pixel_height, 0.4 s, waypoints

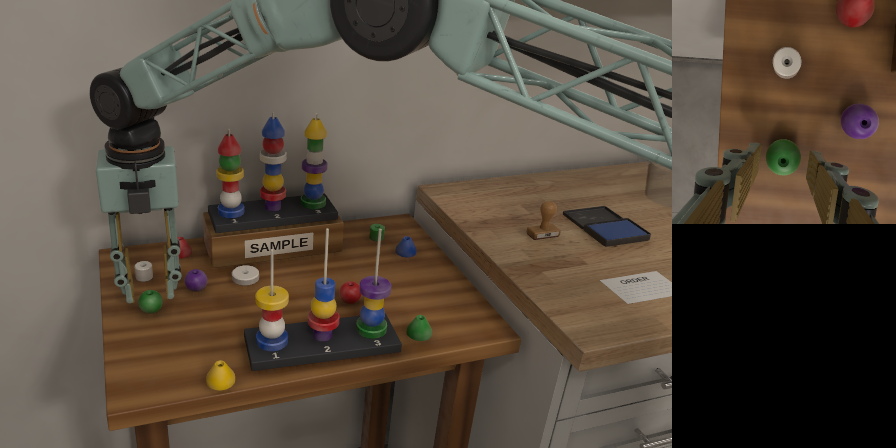R -293 665 985, 0 100 0, 97 0 25, 54. Base. Camera 720, 2 47 88, 100 -5 0

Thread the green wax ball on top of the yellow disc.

R149294033500500500482 B500500500
